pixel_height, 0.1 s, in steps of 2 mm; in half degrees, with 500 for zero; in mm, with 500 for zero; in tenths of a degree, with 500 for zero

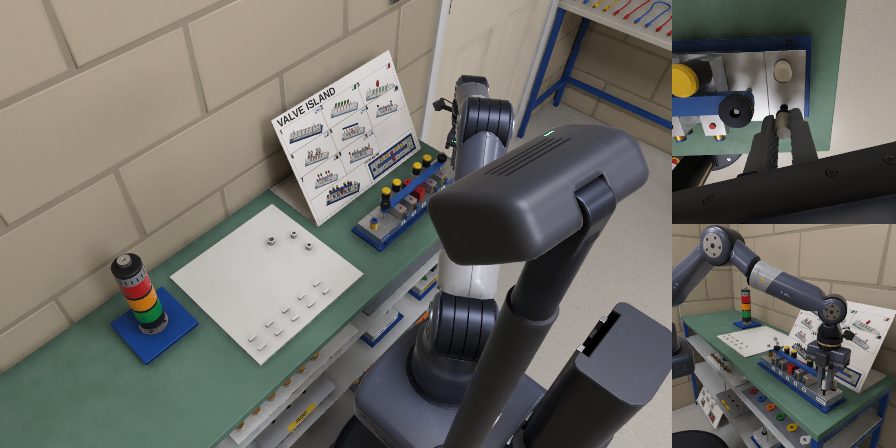R 326 1028 1104, 1 100 0, 48 0 88, 14. Base. Camera 1904, 0 76 65, 100 0 0

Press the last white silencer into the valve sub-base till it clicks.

R455160435500500500486 B500500500
